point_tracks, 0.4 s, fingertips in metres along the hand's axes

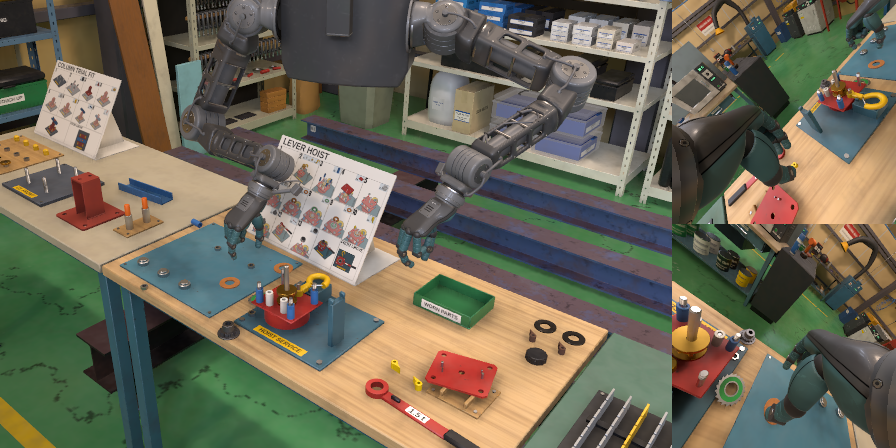R -221 62 1643, -8 85 52, -68 34 -65, 43, tips 15 4 124, 15 80 125, 6 43 74, -10 40 66. L 172 71 1450, -2 88 47, 86 -23 46, 26, tips 15 -26 124, 23 -67 125, 6 -67 125, -10 -40 66. Base. Camera 947, 2 -89 -46
0: (243.8, 206.0, 1.581)
1: (253.5, 244.2, 1.664)
2: (233.4, 253.6, 1.623)
3 thumb: (0.015, 0.004, 0.124)
4 index: (0.015, 0.080, 0.125)
5 middle: (0.006, 0.043, 0.074)
6 ring: (-0.010, 0.040, 0.066)
10: (419.9, 206.3, 1.393)
11: (424.2, 253.8, 1.460)
12: (406.8, 259.2, 1.439)
13 thumb: (0.015, -0.026, 0.124)
14 index: (0.023, -0.067, 0.125)
15 middle: (0.006, -0.067, 0.125)
16 ring: (-0.010, -0.040, 0.066)
base: (0.000, 0.000, 0.000)

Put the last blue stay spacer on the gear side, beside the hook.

0: (234.5, 197.6, 1.657)
1: (237.4, 232.7, 1.743)
2: (224.4, 238.2, 1.717)
3 thumb: (0.015, 0.021, 0.124)
4 index: (0.015, 0.069, 0.125)
10: (419.8, 206.3, 1.393)
11: (424.2, 253.8, 1.460)
12: (406.7, 259.3, 1.439)
